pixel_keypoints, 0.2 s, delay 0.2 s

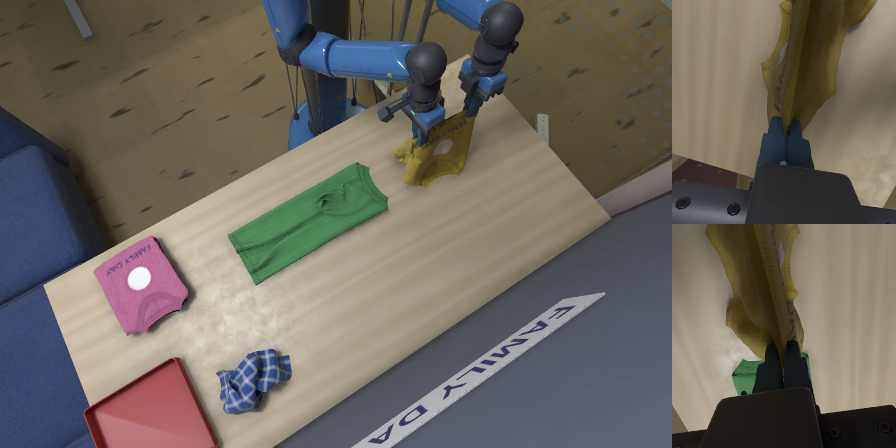R 205 -208 897, 16 41 90, 51 75 -44, 6. L 333 -282 918, 5 48 88, -51 -74 44, 5. Base. Camera 993, 0 -29 -96

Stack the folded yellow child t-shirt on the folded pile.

R589303451586359451591367453 L653250453637316453643322455
